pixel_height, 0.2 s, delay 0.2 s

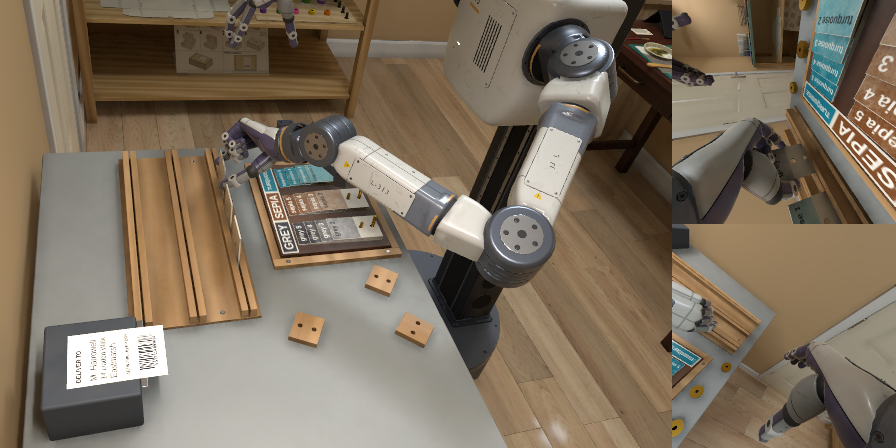R -47 539 1086, 0 100 0, -95 0 -30, 96, tips 15 -12 123, 21 106 124, 4 106 125, -13 107 122, -28 104 102. L -83 673 843, -74 64 -21, 27 0 -96, 32, tips 15 -15 124, 15 -80 125, 6 -44 69, -10 -40 62, -21 -40 56. Camera 731, 11 67 74, 99 -17 0

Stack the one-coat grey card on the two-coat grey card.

R263040192 L224165070501500498485t500494499i500506500m500499497r500498497l501499498
